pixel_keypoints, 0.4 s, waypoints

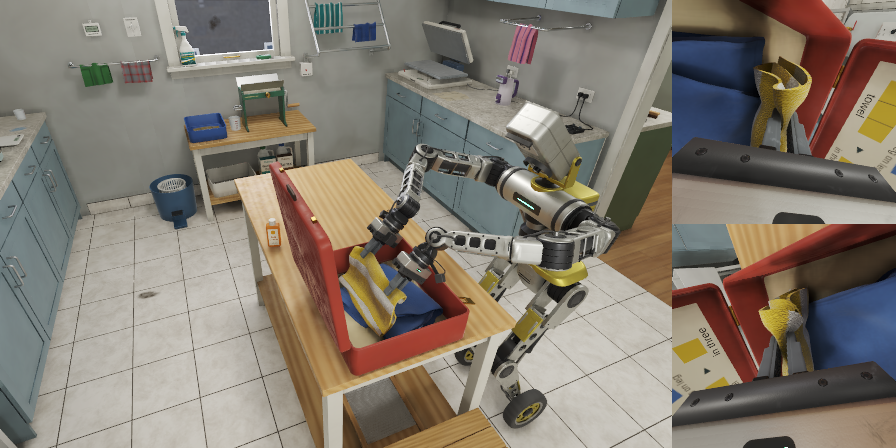R 98 102 1338, -63 75 19, 68 41 60, 10. L 158 199 1192, -63 75 19, -68 -41 -61, 10. Base. Camera 1818, -1 -83 -56

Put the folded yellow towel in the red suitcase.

R558508513538551527543552521 L586559514563606530568607524 B500500500
